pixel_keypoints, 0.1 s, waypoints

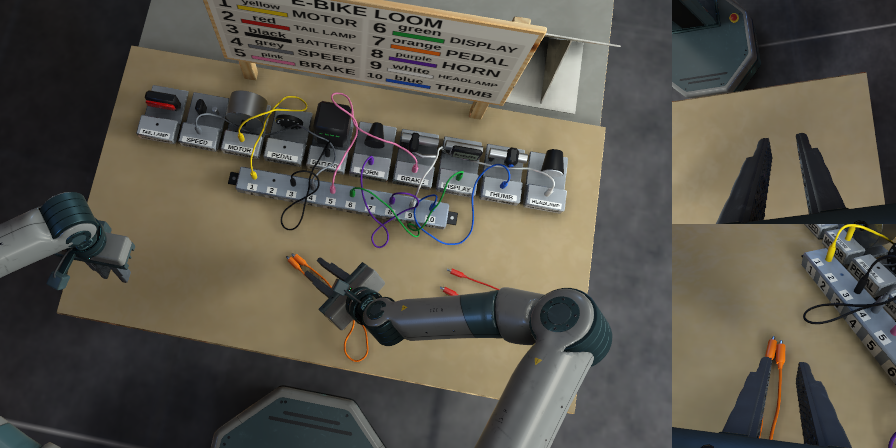R -39 99 1439, -51 -31 80, 68 -72 16, 28. L -424 94 1291, -2 39 92, -98 -18 5, 28. Base. Camera 2308, -1 -22 -98

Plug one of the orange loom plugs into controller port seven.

R510600500475575501486559499 L261540500268568500292575500 B500501500
